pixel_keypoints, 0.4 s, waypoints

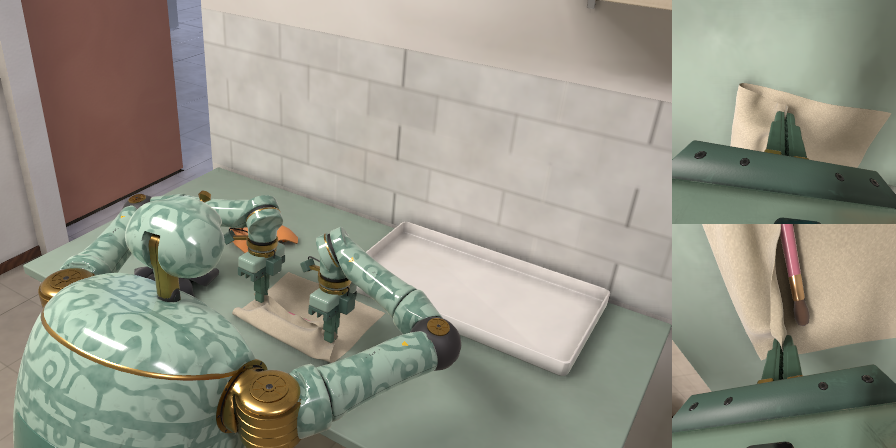R -11 236 1463, -6 89 45, 56 -34 75, 2. L -172 165 1583, -6 88 47, 57 -35 74, 2. Base. Camera 972, 2 -87 -50

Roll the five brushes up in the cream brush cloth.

R504572506495650499499646497 L431521502428591494424594496 B500500500
